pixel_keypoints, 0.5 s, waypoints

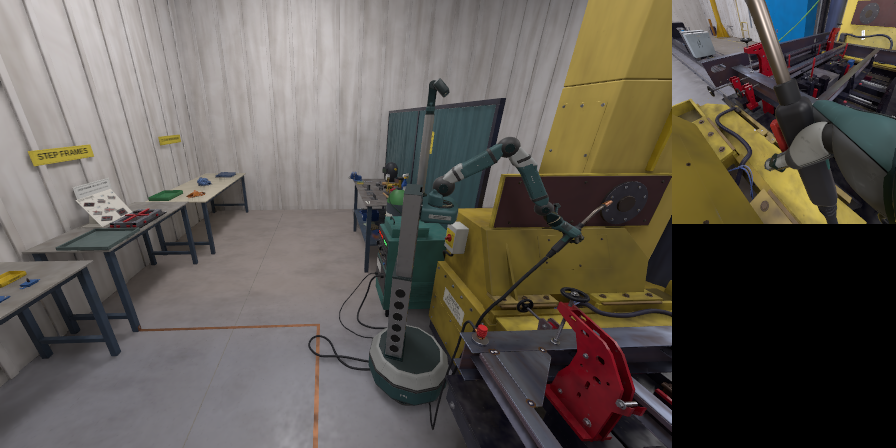R 1204 84 1345, 52 60 61, 43 43 -79, 15, tips 16 25 128, 29 69 124, 5 40 104. Base. Camera 1804, 0 -93 -37

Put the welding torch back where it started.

R733501498731521494735523503t500517498i500499500m501491484 B500500501
